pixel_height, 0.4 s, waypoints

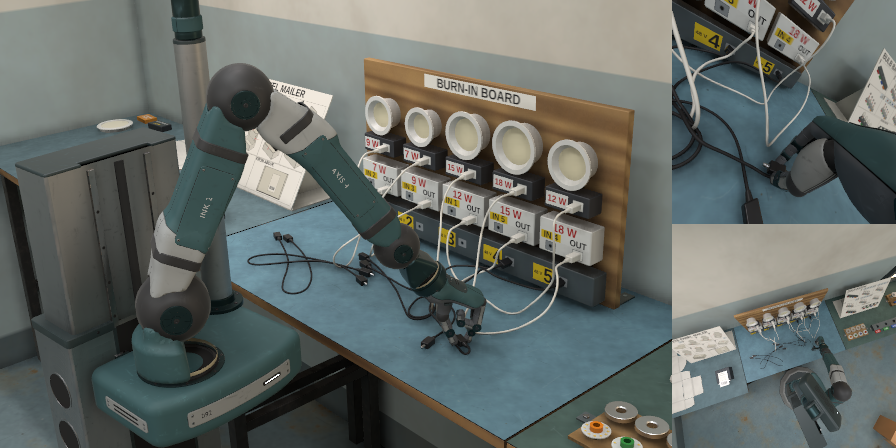R 180 786 1382, 0 99 13, 100 -1 9, 3, tips 12 34 124, 16 59 127, 7 44 63. Base. Camera 802, -2 38 93, 100 5 0

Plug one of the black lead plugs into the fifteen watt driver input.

R461337014531538497497t504508498i501489497m500500500 B500500500
